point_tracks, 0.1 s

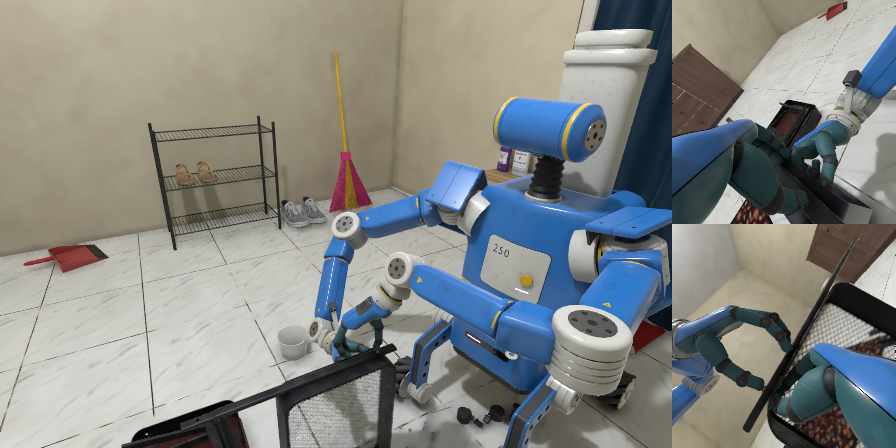R 88 311 880, 87 -8 -48, -43 36 -83, 0, tips 14 37 124, 16 55 126, 6 44 65. L 58 279 862, 9 91 41, 99 -13 5, 50, tips 15 -14 124, 22 -79 125, 4 -80 125. Base. Camera 983, 0 -92 -40
0: (328.4, 353.4, 0.938)
1: (374.8, 355.2, 0.888)
2: (371.8, 360.9, 0.871)
3: (0.014, 0.037, 0.124)
4: (0.016, 0.055, 0.126)
5: (0.006, 0.044, 0.065)
10: (356.8, 302.8, 0.813)
11: (375.7, 344.4, 0.864)
12: (345.2, 348.8, 0.860)
13: (0.015, -0.014, 0.124)
14: (0.022, -0.079, 0.125)
15: (0.004, -0.080, 0.125)
base: (0.000, 0.000, 0.000)

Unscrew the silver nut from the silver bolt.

0: (328.2, 354.1, 0.938)
1: (374.6, 355.7, 0.889)
2: (371.6, 361.5, 0.872)
3: (0.014, 0.034, 0.124)
4: (0.016, 0.057, 0.126)
5: (0.006, 0.045, 0.066)
10: (358.1, 308.8, 0.818)
11: (372.8, 350.5, 0.869)
12: (348.9, 353.8, 0.865)
13: (0.019, -0.022, 0.124)
